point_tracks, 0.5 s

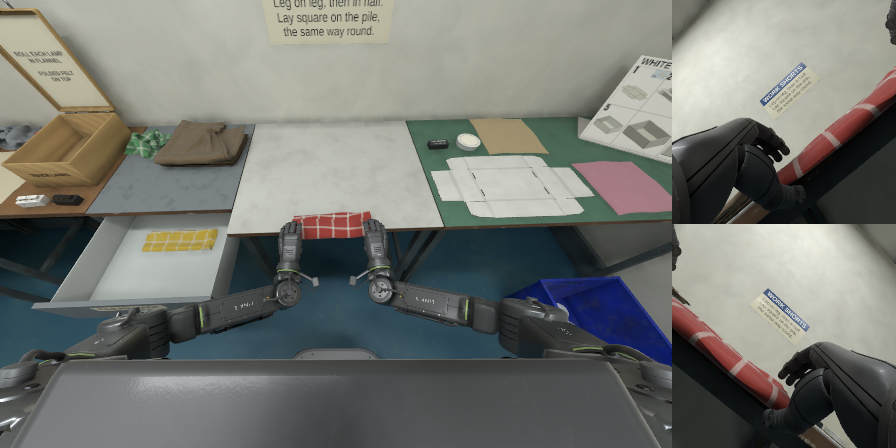R 96 23 713, -8 -39 92, -5 -92 -40, 39, tips 13 14 104, 17 65 105, 3 65 105, -10 66 102, -23 67 92. L -117 29 709, 1 -40 92, -1 92 40, 39, tips 12 -14 104, 18 -65 105, 3 -65 105, -10 -66 102, -23 -67 92. Base. Head 0 56. Camera 1388, 0 -56 -83
0: (374.1, 249.0, 0.603)
1: (365.0, 238.4, 0.725)
2: (365.2, 221.5, 0.701)
3: (0.013, 0.014, 0.104)
4: (0.017, 0.065, 0.105)
5: (0.003, 0.065, 0.105)
6: (-0.010, 0.066, 0.102)
7: (-0.023, 0.067, 0.092)
10: (290.8, 251.6, 0.599)
11: (298.5, 240.4, 0.721)
12: (297.5, 223.6, 0.698)
13: (0.012, -0.014, 0.104)
14: (0.018, -0.065, 0.105)
15: (0.003, -0.065, 0.105)
16: (-0.010, -0.066, 0.102)
17: (-0.023, -0.067, 0.092)
base: (0.000, 0.000, 0.000)
head: (-0.003, 0.978)

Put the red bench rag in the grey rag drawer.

0: (373.7, 246.9, 0.608)
1: (364.8, 235.9, 0.728)
2: (365.0, 220.0, 0.705)
3: (0.013, 0.015, 0.104)
4: (0.017, 0.062, 0.105)
5: (0.003, 0.063, 0.105)
6: (-0.010, 0.063, 0.102)
7: (-0.023, 0.064, 0.092)
10: (291.0, 249.6, 0.603)
11: (298.6, 237.8, 0.724)
12: (297.6, 222.1, 0.701)
13: (0.012, -0.017, 0.104)
14: (0.018, -0.063, 0.105)
15: (0.003, -0.062, 0.105)
16: (-0.010, -0.063, 0.102)
17: (-0.023, -0.064, 0.092)
head: (-0.005, 0.978)
